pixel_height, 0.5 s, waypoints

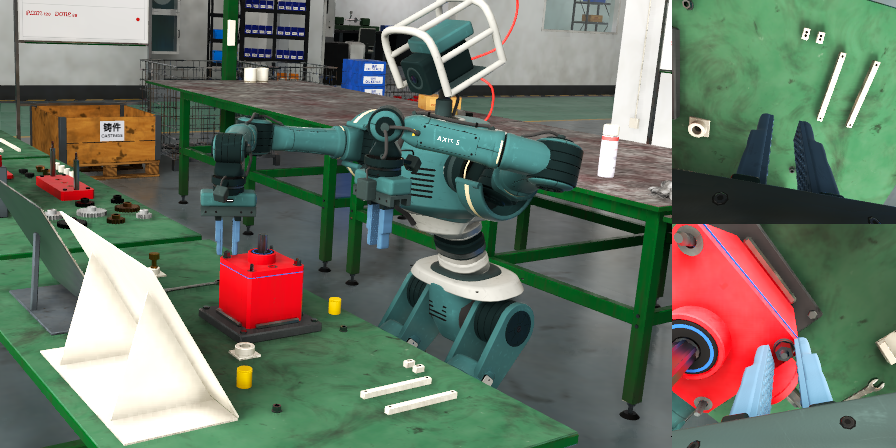R -197 498 1846, 0 100 1, -99 1 -16, 20. L 98 404 1613, -1 100 1, 56 1 -83, 20. Base. Camera 654, 1 23 97, 100 -6 0

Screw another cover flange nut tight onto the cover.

R226248155500365499500 L377239249 B500500500
